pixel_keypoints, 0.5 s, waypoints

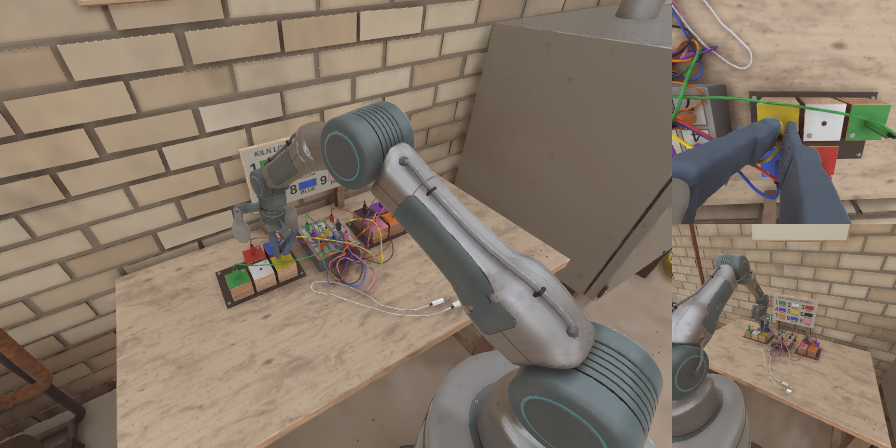R -168 84 937, -2 77 64, -98 12 -18, 7. Base. Camera 760, -3 -77 -64

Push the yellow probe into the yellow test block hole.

R440498507446544505440545507 B500500500
